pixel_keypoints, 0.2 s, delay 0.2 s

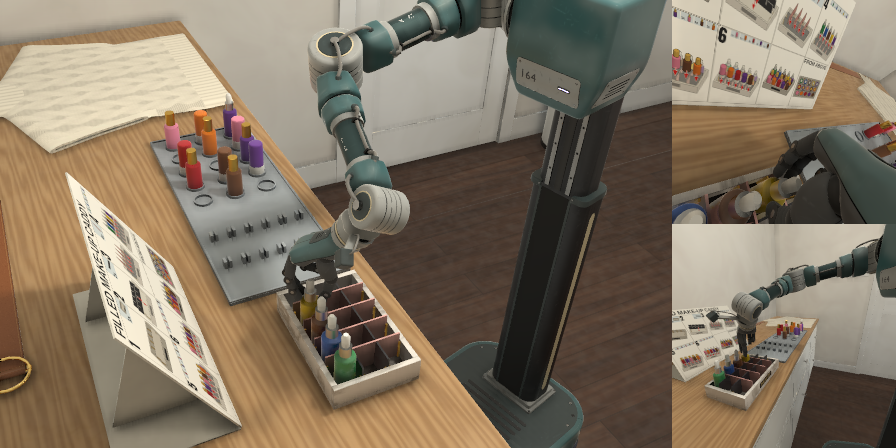R -43 118 1202, -3 80 60, -94 -23 27, 25, tips 14 27 125, 23 67 125, 7 66 125, -10 39 65, -22 39 60. Base. Camera 913, 2 -80 -60

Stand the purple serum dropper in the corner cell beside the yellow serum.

R474479475484570477462562476t500500500i500500500m500500500r500501501l500500500 B500500500
